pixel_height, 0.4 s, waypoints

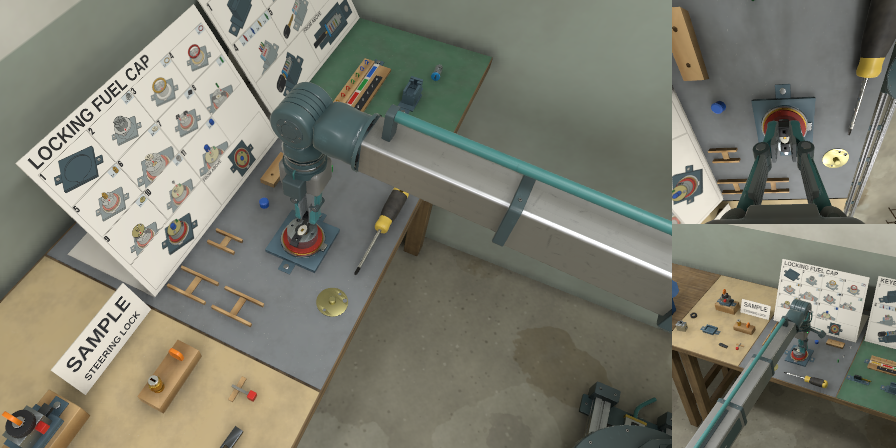R -43 764 571, 0 100 1, 89 1 -45, 13. Base. Camera 828, 1 81 58, 100 -1 0

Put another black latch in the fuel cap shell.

R307215053503501501494
